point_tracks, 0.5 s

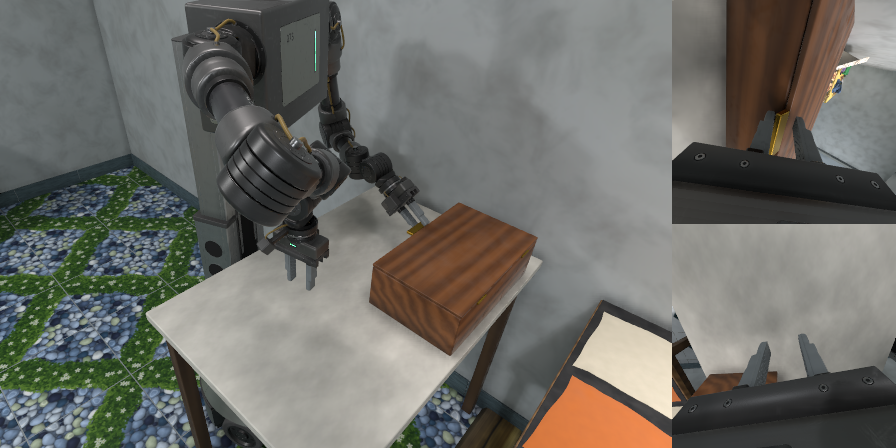R -76 119 930, -4 82 57, -83 -34 44, 40. L 239 1 1216, 59 79 -17, 41 -48 -78, 27. Base. Camera 822, 4 -82 -57
0: (299.5, 233.0, 0.862)
1: (311.3, 283.5, 0.917)
2: (289.0, 272.5, 0.943)
10: (393.6, 190.3, 1.237)
11: (424.5, 219.3, 1.198)
12: (415.1, 227.2, 1.235)
base: (0.000, 0.000, 0.000)

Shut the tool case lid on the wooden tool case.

0: (299.5, 233.0, 0.862)
1: (311.3, 283.6, 0.917)
2: (289.0, 272.6, 0.943)
10: (393.4, 191.5, 1.239)
11: (424.3, 220.4, 1.200)
12: (415.0, 228.2, 1.236)
